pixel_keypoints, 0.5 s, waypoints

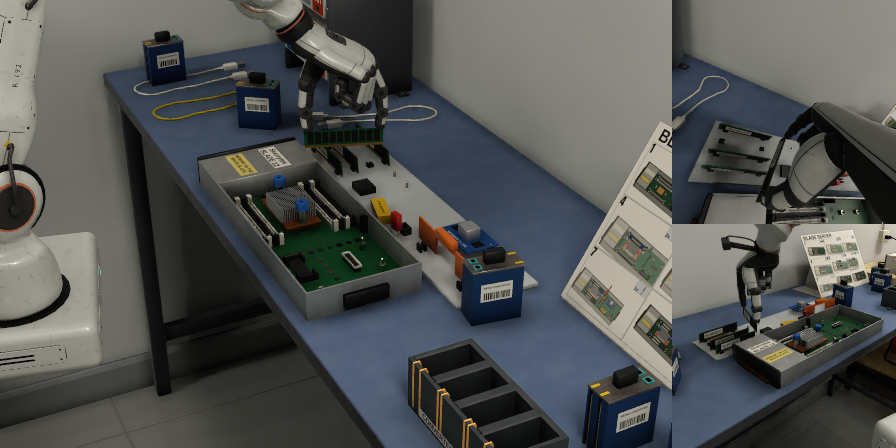R 15 -181 1958, 2 85 53, 100 -6 6, 73, tips 21 3 177, 21 130 178, 9 64 89, -15 60 80, -31 60 72. Base. Camera 1805, -2 -87 -49

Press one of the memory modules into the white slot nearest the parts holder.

R502258482485364474521346491t501524500i501476500m500500500r500500500l501500500 B500500500
